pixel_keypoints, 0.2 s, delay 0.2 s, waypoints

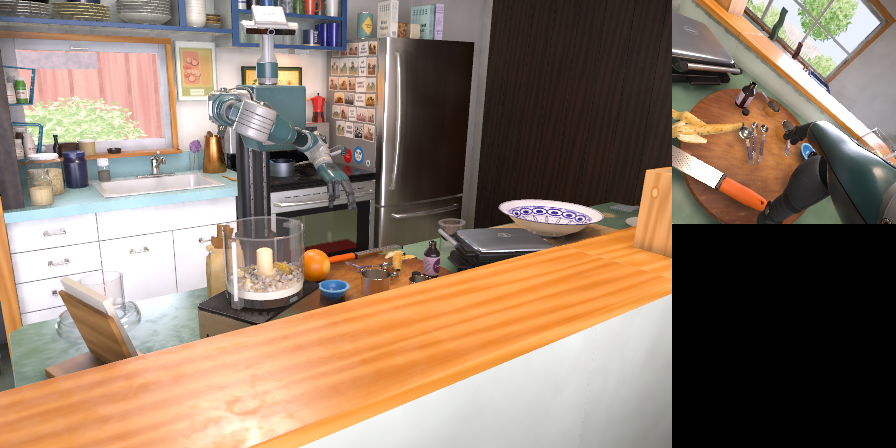R 16 -60 1680, 8 99 15, 56 8 -82, 96, tips 15 -12 123, 23 106 124, 6 106 125, -10 40 66, -21 39 60. Base. Camera 612, 1 -96 -27

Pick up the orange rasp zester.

R504434508498488505517491510t500506501i500490501m500493500r500500500l500500500 B500500500
